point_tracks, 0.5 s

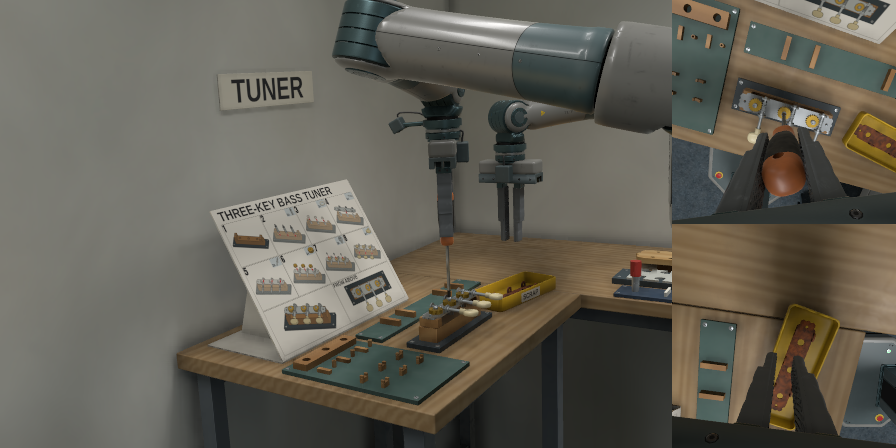R 387 25 1610, 6 98 18, 81 6 -58, 18. L 205 8 1355, 7 98 18, 19 -19 96, 33. Base. Camera 475, -6 -98 -19
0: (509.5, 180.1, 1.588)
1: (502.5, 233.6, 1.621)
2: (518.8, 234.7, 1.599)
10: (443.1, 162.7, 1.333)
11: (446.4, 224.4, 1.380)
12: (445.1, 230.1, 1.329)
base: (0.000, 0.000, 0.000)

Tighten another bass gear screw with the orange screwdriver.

0: (509.5, 180.2, 1.588)
1: (502.4, 233.6, 1.621)
2: (518.7, 234.8, 1.599)
10: (443.4, 164.4, 1.334)
11: (448.5, 226.6, 1.375)
12: (443.1, 231.2, 1.336)
